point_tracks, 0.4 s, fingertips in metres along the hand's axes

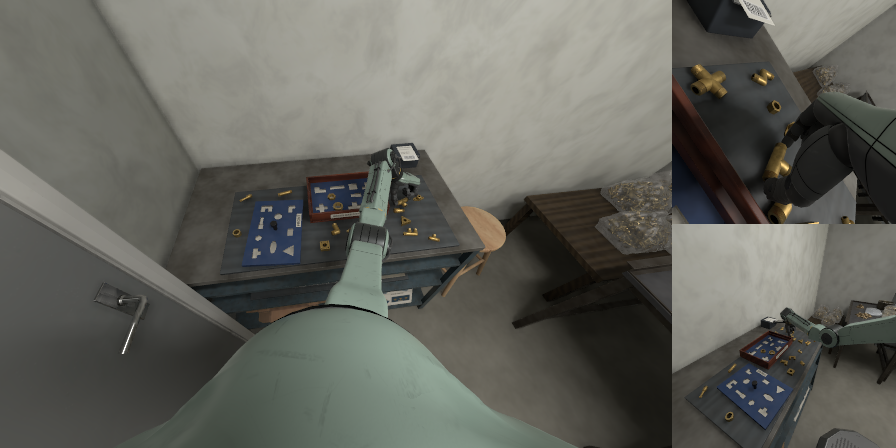R 288 -107 968, 11 73 67, 89 -38 26, 32, tips 19 20 149, 20 91 150, 8 53 84, -13 49 74. Base. Camera 1544, 0 -60 -80
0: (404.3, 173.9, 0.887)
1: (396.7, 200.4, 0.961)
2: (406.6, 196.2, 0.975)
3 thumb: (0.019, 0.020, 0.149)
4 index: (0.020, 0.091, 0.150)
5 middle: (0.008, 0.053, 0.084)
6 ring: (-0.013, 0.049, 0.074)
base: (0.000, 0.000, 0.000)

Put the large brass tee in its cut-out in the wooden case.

0: (404.7, 168.0, 0.861)
1: (398.8, 195.1, 0.937)
2: (405.6, 191.6, 0.948)
3 thumb: (0.020, 0.037, 0.146)
4 index: (0.021, 0.074, 0.148)
5 middle: (0.008, 0.053, 0.078)
6 ring: (-0.013, 0.050, 0.070)
